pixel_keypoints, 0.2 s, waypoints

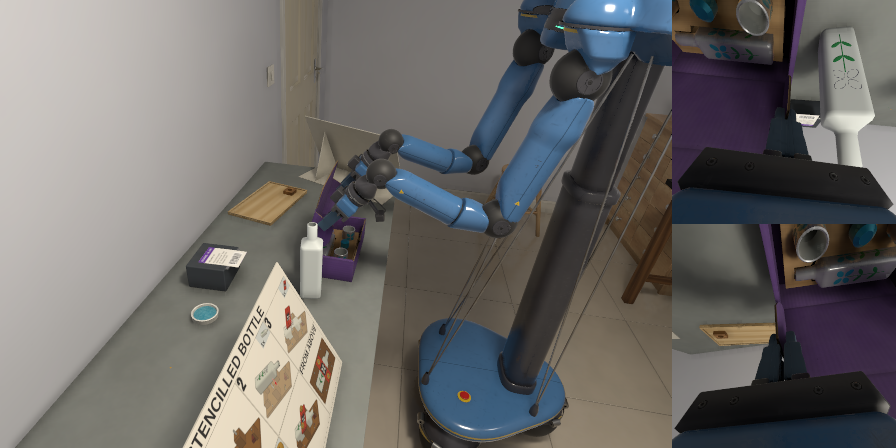R 19 -116 1366, -66 60 46, -13 51 -85, 9. L -32 0 1160, -65 56 52, -29 45 -85, 2. Base. Camera 773, 5 -86 -51

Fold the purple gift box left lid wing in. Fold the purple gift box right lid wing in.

R539430501510453505507460498 L529474523495506514495503508 B500500499
